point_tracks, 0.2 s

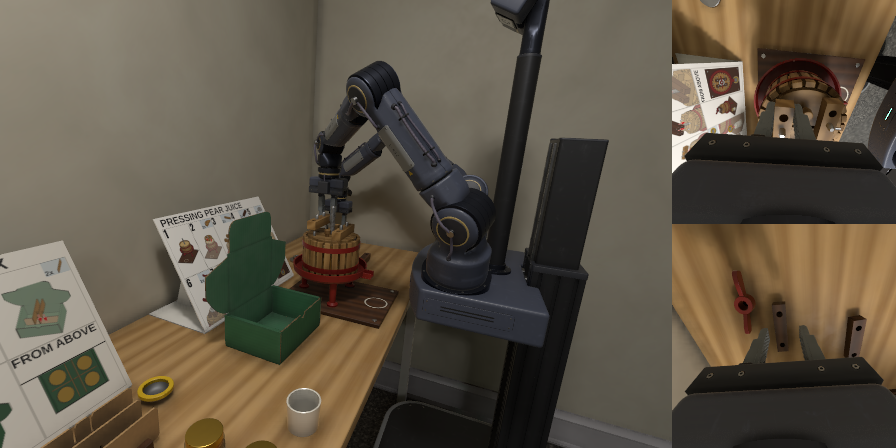R 6 17 1504, -5 97 24, 91 14 -40, 43. L -28 -24 1093, -5 97 24, 93 14 -35, 25. Base. Camera 482, 6 -97 -24
0: (337.7, 199.4, 1.475)
1: (329.7, 225.9, 1.517)
2: (343.0, 228.0, 1.492)
10: (327.9, 177.0, 1.064)
11: (332.8, 216.4, 1.085)
12: (319.5, 214.5, 1.101)
base: (0.000, 0.000, 0.000)

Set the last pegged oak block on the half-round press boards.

0: (335.4, 208.3, 1.482)
1: (327.3, 234.2, 1.524)
2: (340.4, 236.7, 1.499)
10: (328.1, 176.9, 1.064)
11: (329.1, 215.8, 1.089)
12: (323.3, 215.0, 1.096)
